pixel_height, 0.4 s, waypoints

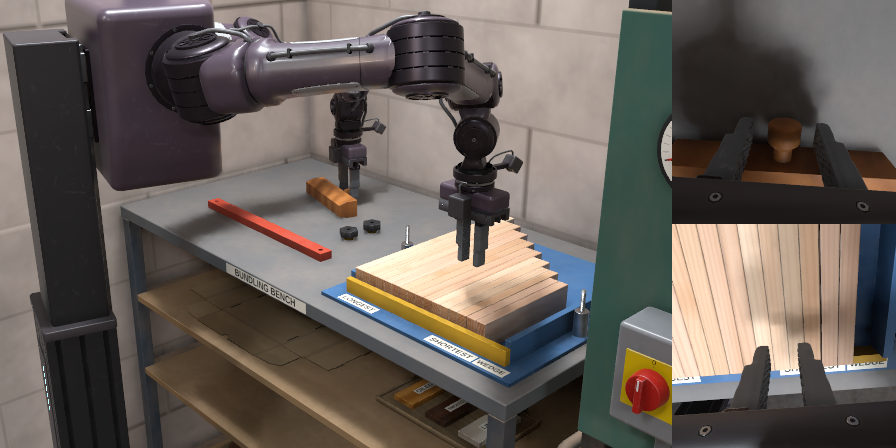R 218 550 1287, 0 100 0, 66 0 -76, 22. L 24 654 1945, 1 100 0, 41 -1 -91, 50. Base. Camera 685, 0 36 93, 100 1 0

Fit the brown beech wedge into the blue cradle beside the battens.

R470255134500500500500 L348194018500500500500 B500500500
